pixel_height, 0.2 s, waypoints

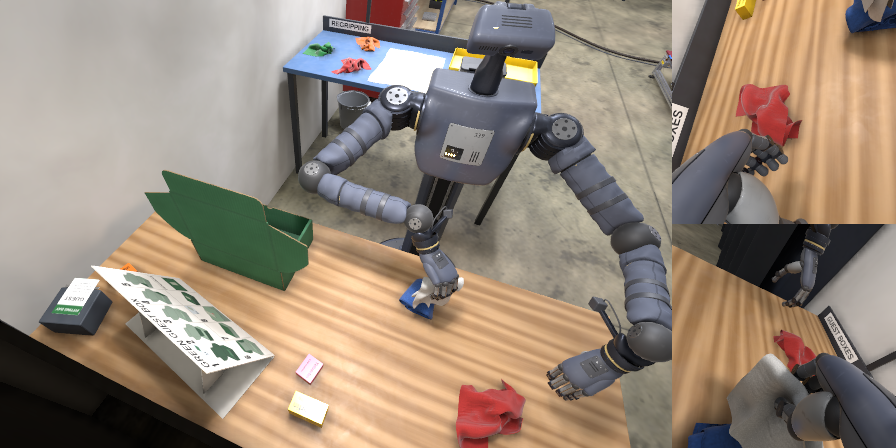R 304 814 462, 4 100 -7, 59 -8 -80, 0, tips 19 54 119, 21 69 125, 3 54 125, -13 58 122, -28 60 109. L 586 838 245, 32 94 10, 90 -34 28, 64, tips 15 -7 124, 21 -86 125, 4 -86 125, -13 -86 122, -27 -89 109. Base. Camera 962, 2 76 65, 100 -2 0

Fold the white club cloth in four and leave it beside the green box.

R425284147497513499500t501519488i499484495m502491495r500501500l500500500 L568372124500500500499t500500500i500500500m500500501r500500500l500500500 B500500500
